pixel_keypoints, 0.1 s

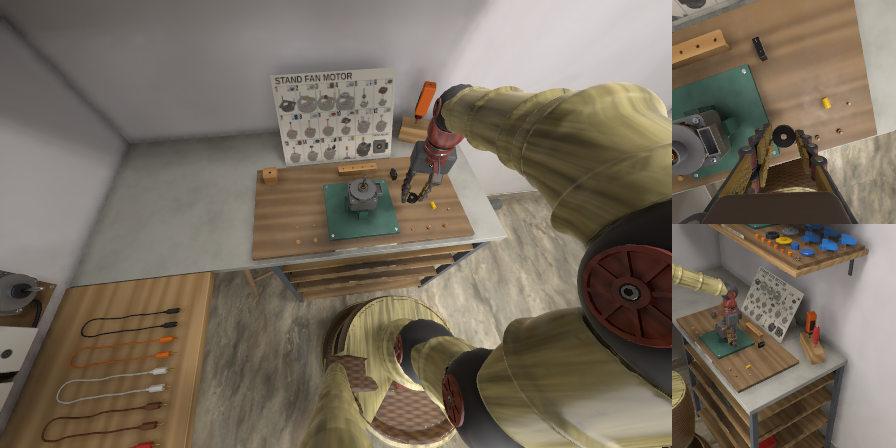R 233 -89 673, 0 47 88, 99 13 -7, 36. Camera 677, 0 -47 -88

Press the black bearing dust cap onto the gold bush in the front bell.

R583390434561436444577439445
